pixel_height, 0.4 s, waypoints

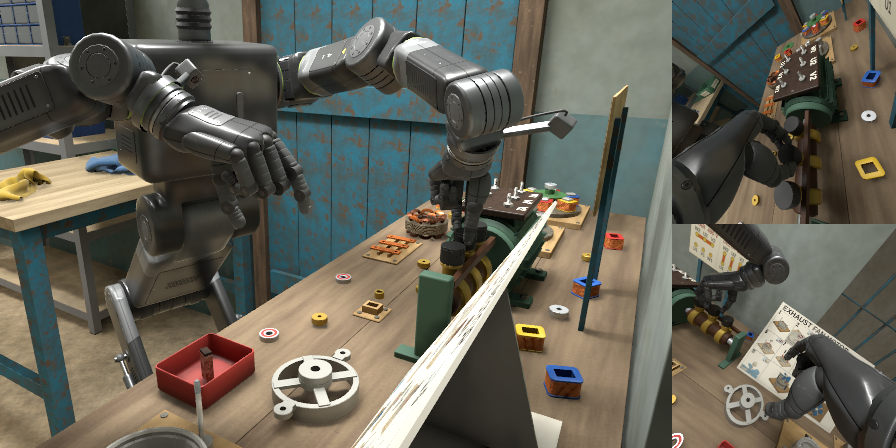R -74 174 568, 34 94 3, 89 -31 -34, 51, tips 15 2 124, 15 91 126, 6 44 74, -10 41 66, -22 39 60. L 194 251 724, 2 100 2, -4 2 -100, 25, tips 14 -26 124, 24 -66 125, 7 -66 125, -10 -43 56, -22 -42 51. Camera 414, 0 32 95, 100 -1 0

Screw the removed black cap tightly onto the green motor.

R269209240500500500501t500499500i500500500m500500500r500500499l500500500 L466230161501586503485t502481495i498510497m500508498r500500500l500500500
